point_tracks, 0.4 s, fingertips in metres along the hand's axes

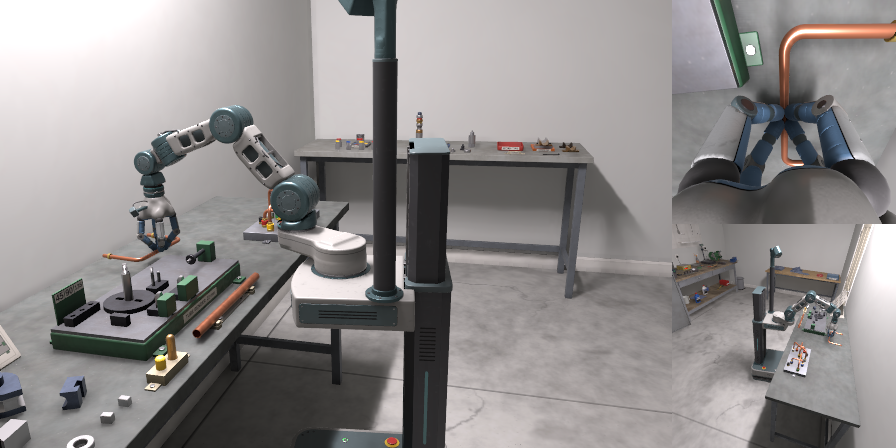R -535 67 1696, 2 96 30, -42 -26 87, 8, tips 0 -13 155, 14 0 155, 0 14 155, -13 0 155. Base. Camera 606, -2 -96 -29
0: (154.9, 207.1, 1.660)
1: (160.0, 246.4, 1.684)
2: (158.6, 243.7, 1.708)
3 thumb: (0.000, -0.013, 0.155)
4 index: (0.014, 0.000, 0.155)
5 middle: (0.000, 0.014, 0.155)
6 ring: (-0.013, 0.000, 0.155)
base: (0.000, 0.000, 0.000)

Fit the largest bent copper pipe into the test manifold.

0: (157.3, 176.0, 1.647)
1: (161.5, 214.6, 1.687)
2: (159.1, 212.4, 1.701)
3 thumb: (0.000, 0.008, 0.141)
4 index: (-0.018, 0.000, 0.131)
5 middle: (0.000, -0.019, 0.130)
6 ring: (0.020, 0.000, 0.130)
